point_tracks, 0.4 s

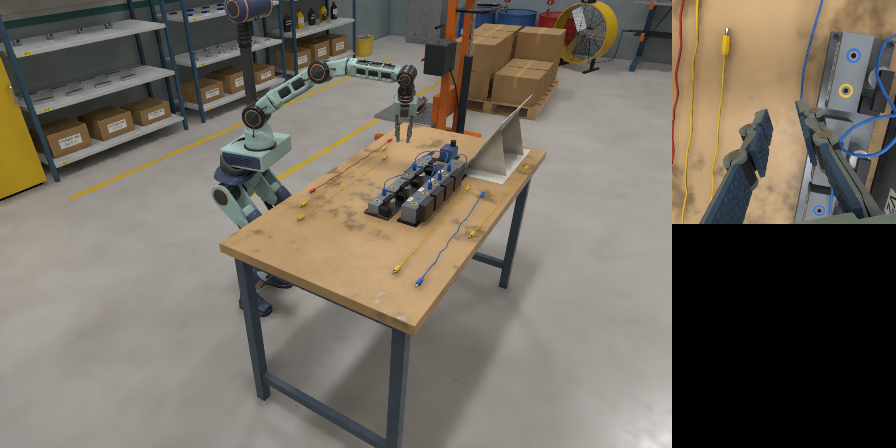R 284 -369 2043, 4 71 71, 98 9 -15, 29. Base. Camera 944, -2 -85 -53
0: (403.7, 111.2, 1.958)
1: (396.3, 135.6, 2.046)
2: (408.0, 136.3, 2.039)
base: (0.000, 0.000, 0.000)

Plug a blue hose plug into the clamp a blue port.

0: (406.2, 117.8, 1.995)
1: (402.0, 137.0, 2.102)
2: (413.1, 138.5, 2.086)
